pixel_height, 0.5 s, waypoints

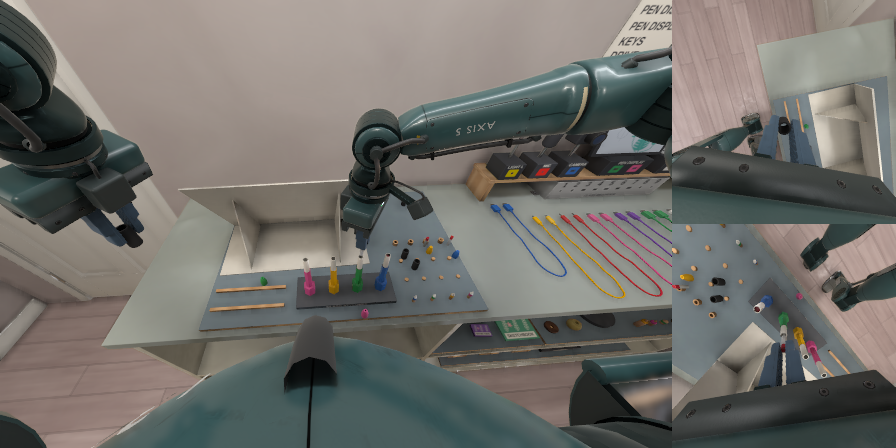R 54 343 289, 0 100 0, -44 0 -90, 7. L -294 228 212, -24 97 9, 35 0 94, 16. Base. Head -4 46. Camera 556, 0 71 70, 100 0 0

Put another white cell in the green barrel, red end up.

R362243204500500500497 L123229328500500500484 B500500500 E501500
